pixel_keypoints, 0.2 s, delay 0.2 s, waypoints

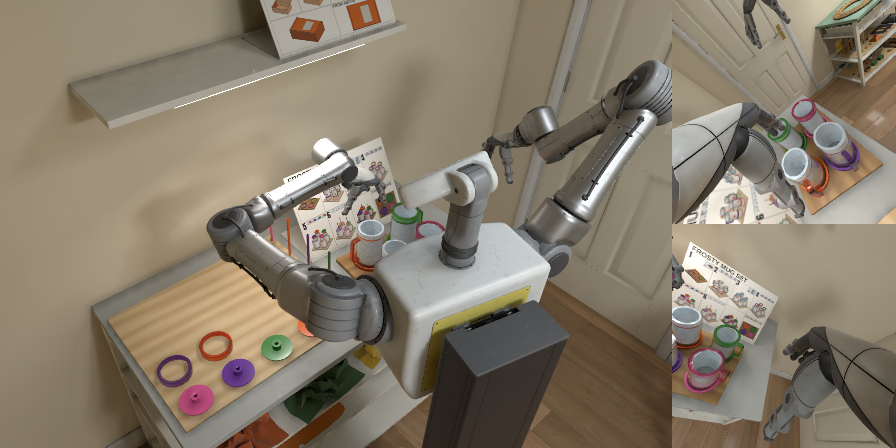R 464 -161 1645, -1 77 64, -42 -59 69, 104, tips 9 -10 133, 25 112 135, 7 113 135, -11 113 131. L 84 -52 1652, 0 76 65, -87 33 -38, 104, tips 9 10 133, 26 -113 135, 7 -112 135, -11 -44 71. Base. Camera 1320, 1 -76 -64

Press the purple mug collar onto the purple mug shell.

R665364500670434500644401500 L487463472468523472506502473t500500501m500500500r500500500 B500499500
